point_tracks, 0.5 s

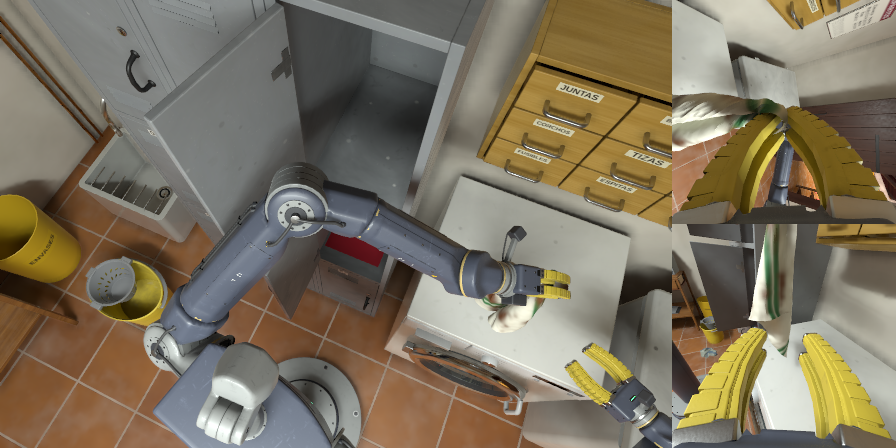R 596 324 1070, -61 -65 45, 79 -57 24, 44. L 465 131 899, 92 17 34, 37 -14 -92, 0. Camera 2229, -1 -39 -92
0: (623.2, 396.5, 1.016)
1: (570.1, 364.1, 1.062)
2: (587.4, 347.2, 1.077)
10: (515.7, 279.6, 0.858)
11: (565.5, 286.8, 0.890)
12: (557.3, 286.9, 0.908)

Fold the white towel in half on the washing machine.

0: (624.1, 395.9, 1.019)
1: (570.1, 367.0, 1.060)
2: (584.8, 349.0, 1.076)
10: (519.8, 274.8, 0.854)
11: (568.4, 292.3, 0.883)
12: (560.8, 289.0, 0.902)
